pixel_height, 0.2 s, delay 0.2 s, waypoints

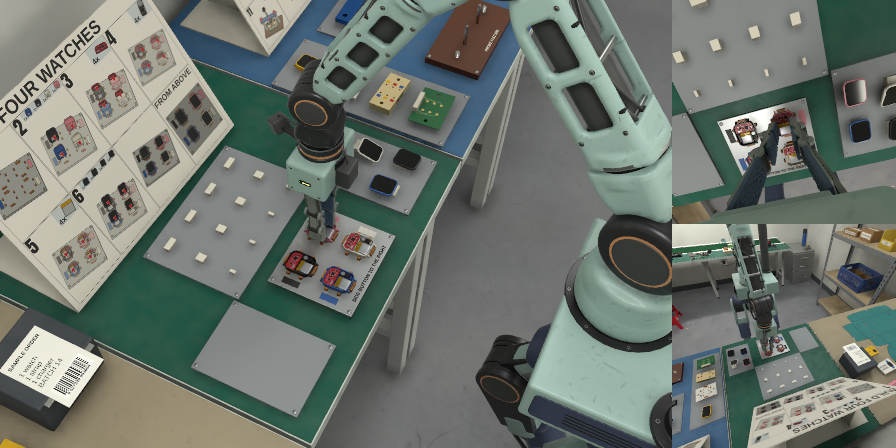R -21 1073 755, 0 100 0, 45 0 89, 20. Base. Camera 1114, 0 82 57, 100 0 0

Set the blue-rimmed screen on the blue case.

R321219048500500500523 B499500500
